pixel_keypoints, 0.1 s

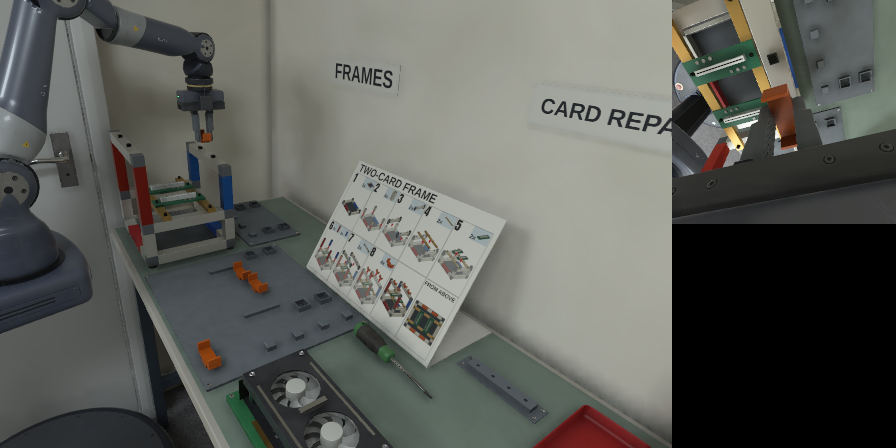R -357 -236 1152, -4 91 40, 82 -20 54, 21. Base. Camera 547, 5 -91 -41

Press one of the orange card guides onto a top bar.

R361301528361368532368367522
